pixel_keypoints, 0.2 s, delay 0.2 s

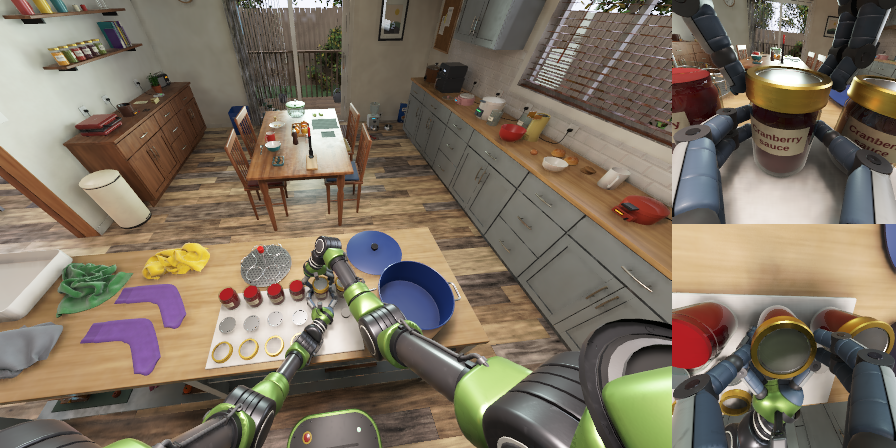R -67 252 955, 13 68 72, 96 -26 7, 65, tips 0 -42 145, 12 39 146, -12 41 147. L -64 296 988, -9 -62 78, 100 -7 7, 61, tips 0 39 145, 12 -39 147, -12 -39 147. Base. Camera 1834, 0 -70 -71

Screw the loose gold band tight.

R479560511478580524490593479t500516498i500491499m500489499 L486637500492597499476600500t500470492i500525495m500525495 B500500500
